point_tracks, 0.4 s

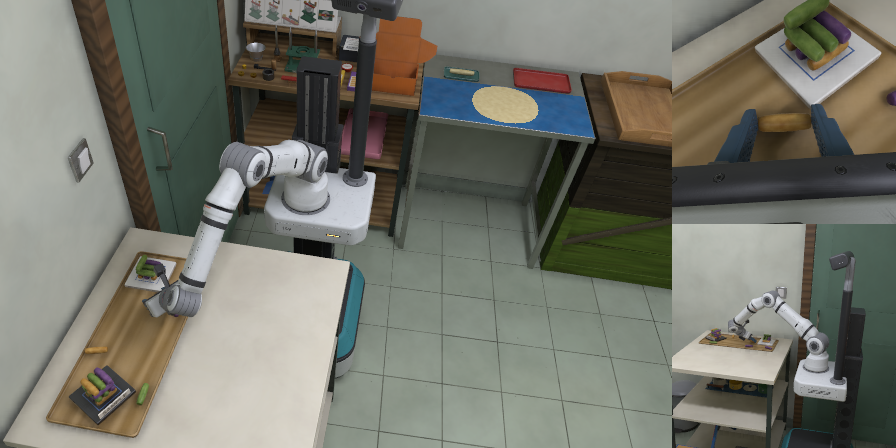R -506 204 1618, -58 5 82, 70 -48 53, 52. Base. Camera 2180, 5 -71 -71
0: (169.4, 298.0, 1.520)
1: (143.8, 302.8, 1.599)
2: (165.8, 288.8, 1.637)
base: (0.000, 0.000, 0.000)

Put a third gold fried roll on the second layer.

0: (172.7, 275.6, 1.523)
1: (141.1, 287.3, 1.582)
2: (159.4, 271.1, 1.628)
base: (0.000, 0.000, 0.001)
